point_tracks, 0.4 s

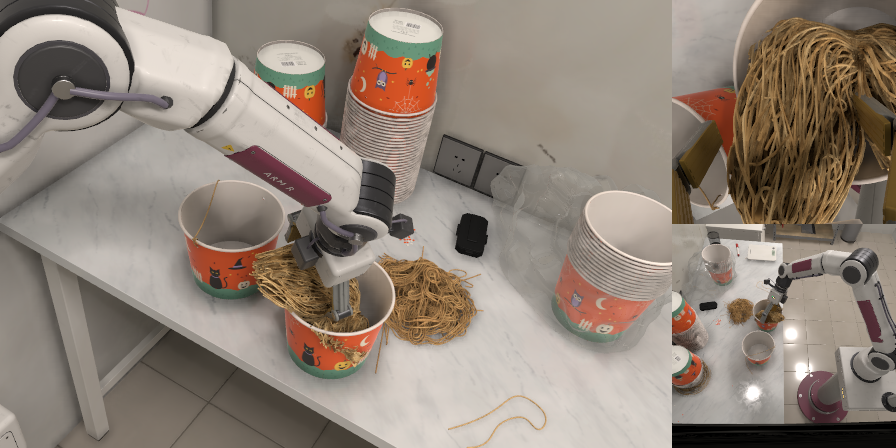R -35 74 964, -22 36 91, 42 87 -25, 120. Camera 842, 12 -73 -67
0: (328.8, 247.0, 0.855)
1: (291.9, 232.0, 0.981)
2: (331.2, 317.5, 0.947)

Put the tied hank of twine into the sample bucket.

0: (333.6, 238.5, 0.850)
1: (297.7, 225.7, 0.977)
2: (337.8, 310.9, 0.940)
